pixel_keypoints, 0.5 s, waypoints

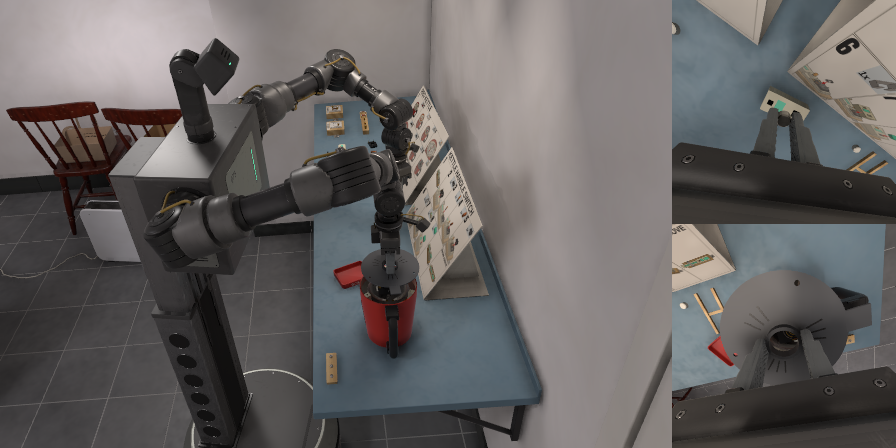R 138 99 1463, 7 79 61, -2 61 -79, 41. L 207 -112 1930, 7 79 61, 44 52 -73, 16. Base. Camera 1219, -7 -79 -61

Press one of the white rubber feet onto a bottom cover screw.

R552499502552544500553565504 L558403501561451503557445499 B500500480
